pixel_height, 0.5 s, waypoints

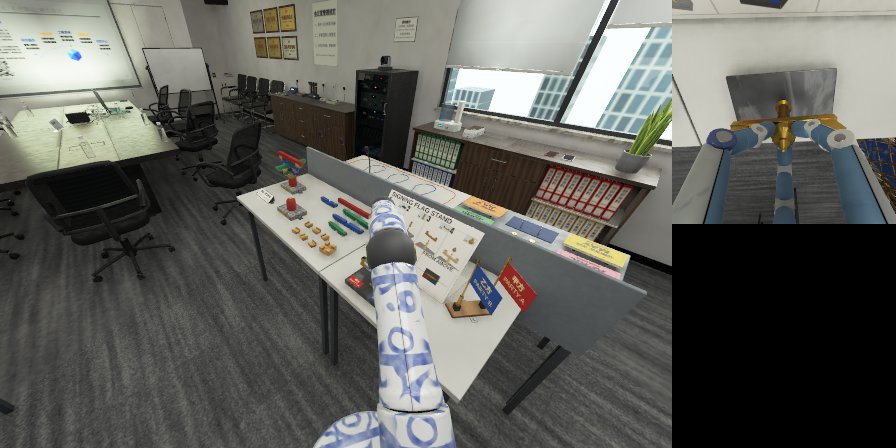R 150 670 680, 1 100 0, 13 0 -99, 22, tips 0 -20 146, 16 9 147, -16 10 147. Base. Camera 799, 0 58 82, 100 0 0

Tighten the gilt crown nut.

R375264133500462500503t500499500i501500500m499501500 B500500500
